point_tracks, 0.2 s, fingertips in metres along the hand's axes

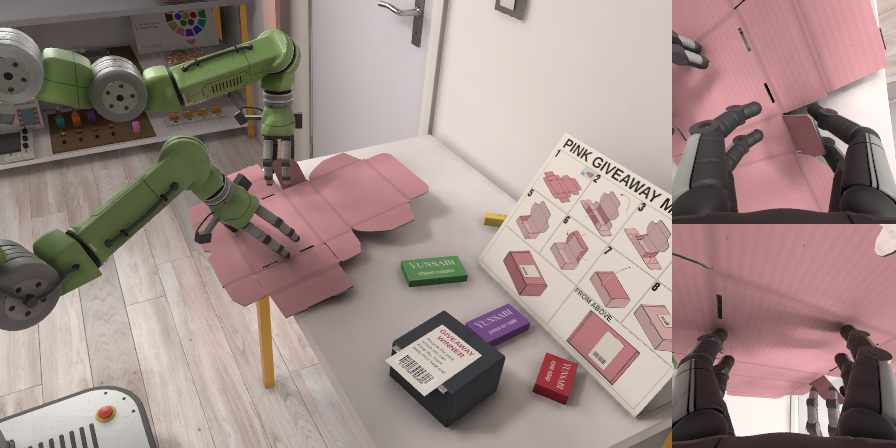R -143 15 1130, 39 45 80, -76 -33 56, 126, tips 18 -72 147, 18 71 147, -18 71 146, -18 -71 146. L -121 -109 1252, -2 90 45, 2 -45 90, 51, tips 18 34 147, 18 -33 147, -18 -33 147, -18 34 147. Base. Camera 1434, 2 -82 -58
0: (228.1, 201.0, 1.033)
1: (288.3, 243.9, 1.089)
2: (236.3, 218.7, 1.170)
3 thumb: (0.018, -0.072, 0.147)
4 index: (0.018, 0.071, 0.147)
5 middle: (-0.018, 0.071, 0.146)
6 ring: (-0.018, -0.071, 0.146)
10: (277.7, 118.3, 1.199)
11: (280.7, 166.7, 1.284)
12: (277.3, 178.8, 1.221)
13 thumb: (0.018, 0.034, 0.147)
14 index: (0.018, -0.033, 0.147)
15 middle: (-0.018, -0.033, 0.147)
16 ring: (-0.018, 0.034, 0.147)
base: (0.000, 0.000, 0.000)

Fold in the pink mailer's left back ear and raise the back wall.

0: (229.1, 203.9, 1.036)
1: (288.0, 246.8, 1.093)
2: (236.8, 220.8, 1.172)
3 thumb: (0.019, -0.069, 0.148)
4 index: (0.018, 0.070, 0.147)
5 middle: (-0.018, 0.072, 0.147)
6 ring: (-0.018, -0.072, 0.147)
10: (281.7, 121.9, 1.182)
11: (283.2, 169.6, 1.269)
12: (284.9, 182.9, 1.208)
13 thumb: (0.019, 0.034, 0.146)
16 ring: (-0.018, 0.031, 0.147)
